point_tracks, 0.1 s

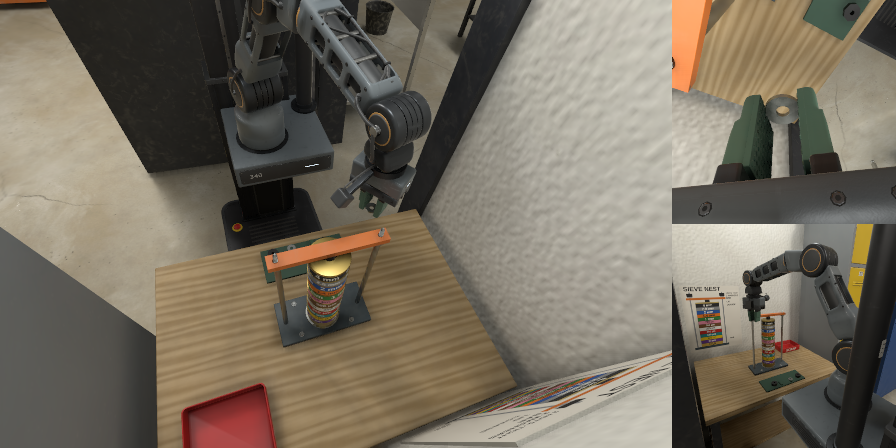R 72 -40 605, -8 57 82, -81 -51 27, 21. Base. Camera 807, 8 -57 -82
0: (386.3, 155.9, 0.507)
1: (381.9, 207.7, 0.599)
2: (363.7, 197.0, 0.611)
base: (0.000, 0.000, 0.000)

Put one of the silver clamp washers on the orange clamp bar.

0: (399.4, 151.9, 0.455)
1: (387.4, 205.8, 0.551)
2: (377.1, 201.0, 0.555)
